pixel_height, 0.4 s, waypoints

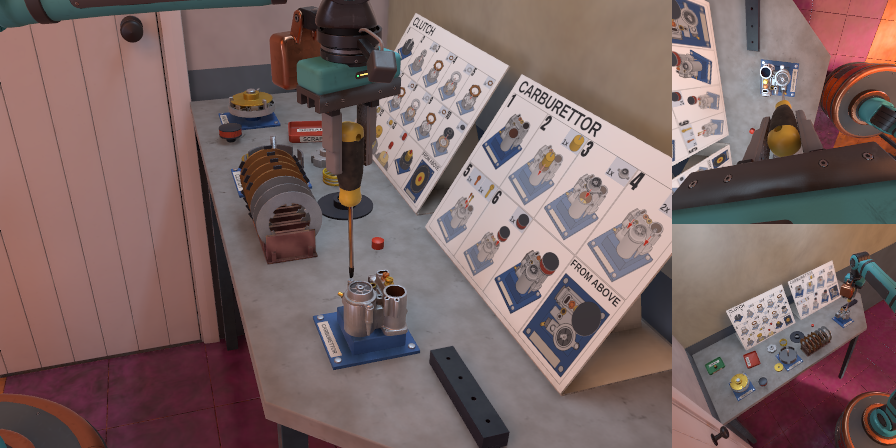R 15 317 705, 1 100 0, -83 1 -56, 33. Camera 581, 0 50 87, 100 0 0

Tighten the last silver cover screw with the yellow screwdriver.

R349159262499447500490
